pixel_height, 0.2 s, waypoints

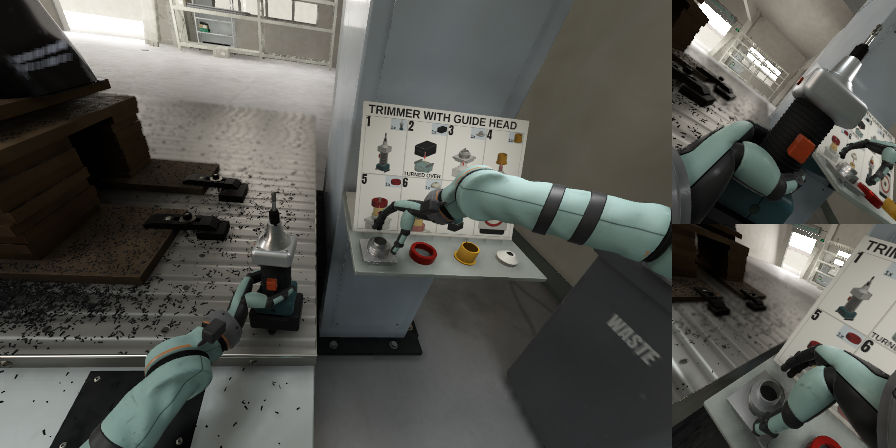R 147 334 430, -36 93 -12, -32 0 95, 66, tips 12 0 105, 18 79 106, 3 79 105. L -43 386 328, 92 3 38, 38 6 -92, 23, tips 18 -22 102, 17 -60 104, 3 -56 104. Base. Head -24 20. Camera 484, 7 59 81, 99 -12 0

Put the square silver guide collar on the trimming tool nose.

R379243131500500500497t500501499i500499499m500499500 L287283096500500501486t505469486i500522493m500507497 B500500500
